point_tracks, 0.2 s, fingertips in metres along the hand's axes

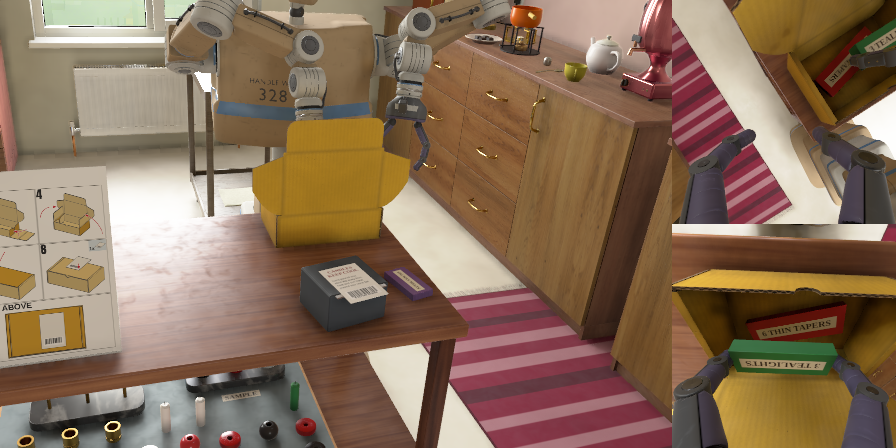R -48 -74 1500, 6 100 8, 95 -8 30, 107, tips 0 -64 146, 0 60 147. L 146 -143 1570, -13 98 16, -97 -15 16, 66, tips 0 41 146, 0 -41 147. Base. Camera 1497, 6 -89 -44
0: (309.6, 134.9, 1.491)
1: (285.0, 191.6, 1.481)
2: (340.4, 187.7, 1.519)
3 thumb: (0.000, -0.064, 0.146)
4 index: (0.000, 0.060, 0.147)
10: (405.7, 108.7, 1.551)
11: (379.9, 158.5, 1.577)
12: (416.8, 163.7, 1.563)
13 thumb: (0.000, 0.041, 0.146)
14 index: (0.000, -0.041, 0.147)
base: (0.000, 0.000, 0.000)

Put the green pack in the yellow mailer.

0: (309.0, 144.3, 1.502)
1: (287.9, 200.5, 1.494)
2: (336.5, 196.8, 1.528)
3 thumb: (0.000, -0.055, 0.148)
4 index: (0.000, 0.045, 0.148)
10: (405.7, 108.7, 1.551)
11: (380.0, 158.5, 1.577)
12: (416.7, 163.6, 1.563)
13 thumb: (0.000, 0.042, 0.146)
